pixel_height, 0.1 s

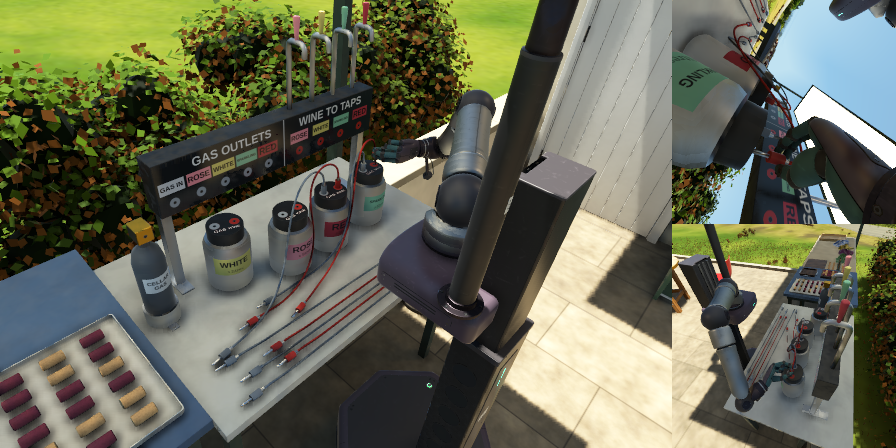R 175 736 1326, -94 5 33, -34 -16 -93, 9, tips 11 35 124, 25 59 126, 8 60 125, -10 42 56, -22 42 51. Base. Camera 993, 3 62 78, 100 -5 0

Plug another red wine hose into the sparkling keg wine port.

R377147269500500499491t507529488i497484494m498487494r500499501l500500500 B500500500
